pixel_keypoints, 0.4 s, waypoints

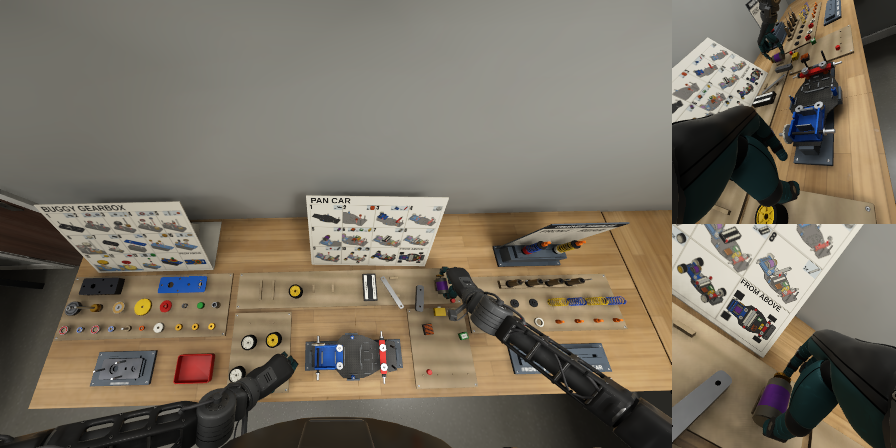R 369 202 822, -1 36 93, -3 -93 36, 39, tips 15 9 125, 15 82 125, 7 44 68, -10 40 60. L -144 407 674, -1 36 93, -81 54 -21, 17, tips 15 -24 124, 15 -70 125, 6 -43 74, -10 -40 66. Base. Head 0 69. Camera 887, 0 -36 -93

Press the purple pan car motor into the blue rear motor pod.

R606599408592615424590594419t502525497i502476496m500500496r500501496 L438730500441722499455706501t500500500i500501500m500500500r500499499 B500500500 E499500
